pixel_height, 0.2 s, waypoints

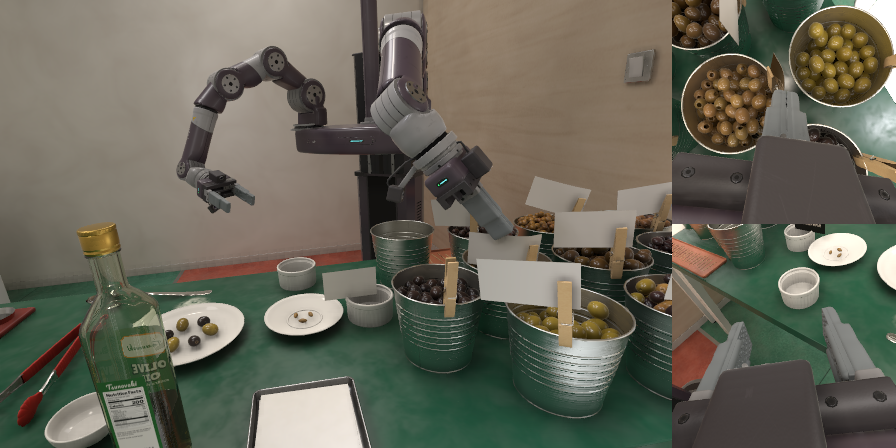R -273 209 945, 73 34 -59, -63 1 -78, 68. L 224 174 504, 60 78 -20, -50 17 -85, 0. Camera 376, -2 29 96, 100 7 0

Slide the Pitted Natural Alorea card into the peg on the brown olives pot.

R238202168500500500500 L498226202500500500500
